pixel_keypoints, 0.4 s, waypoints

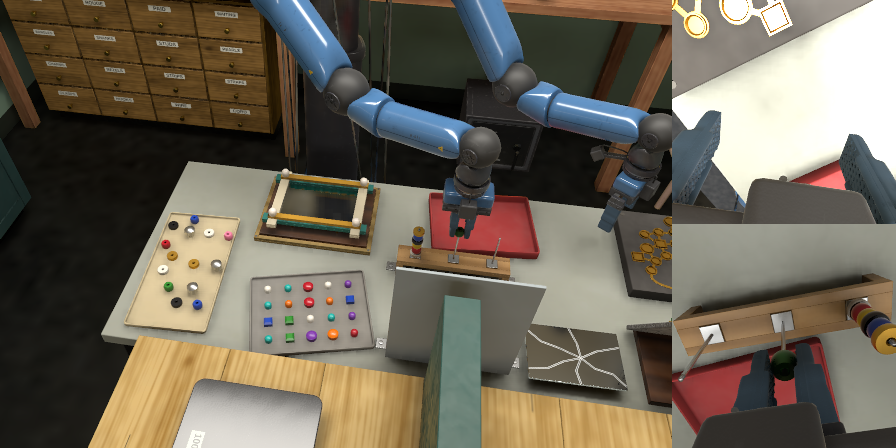R 262 12 1250, -1 68 73, -99 -12 10, 19. L 623 -24 1311, -1 68 73, -71 51 -49, 94. Base. Camera 1078, 0 -68 -73

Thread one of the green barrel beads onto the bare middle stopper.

R629467526626526524612524523 L798422500 B500500500
